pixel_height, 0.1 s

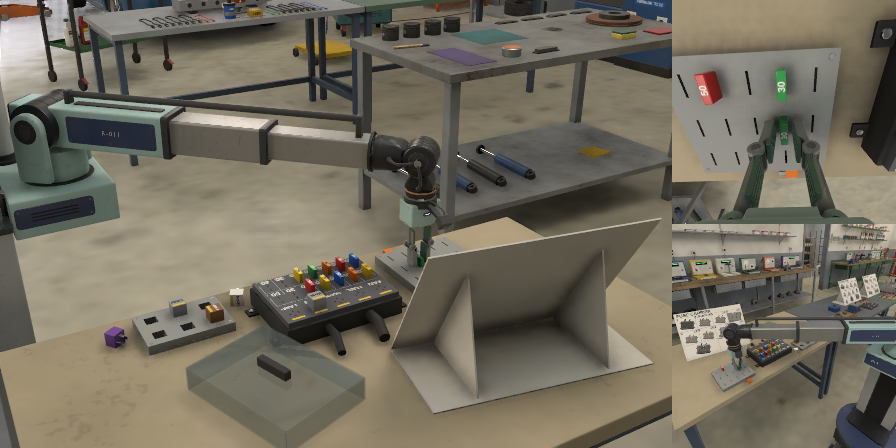R 163 771 1488, 0 100 0, -89 0 -47, 20. Base. Camera 812, -1 42 91, 100 2 0

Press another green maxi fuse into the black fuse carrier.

R418255040500500500480 B500500500
